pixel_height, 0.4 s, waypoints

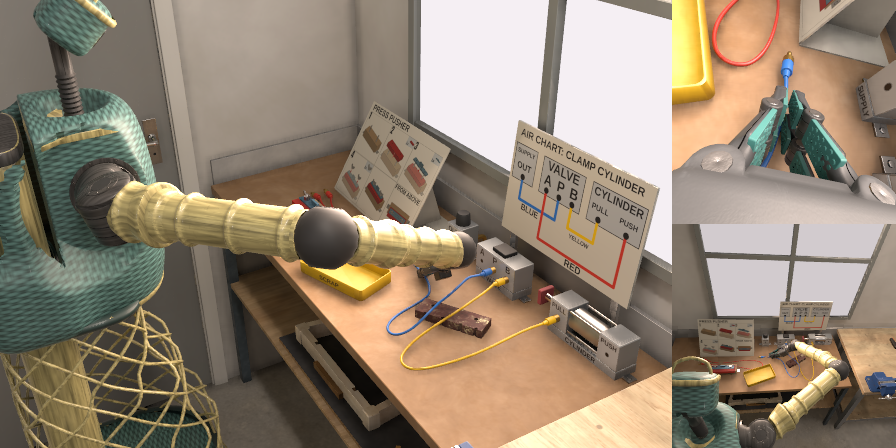R 174 1076 1657, -26 64 72, 94 0 33, 5. Camera 1109, -2 49 87, 100 5 0

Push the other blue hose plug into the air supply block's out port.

R422266033500500500501
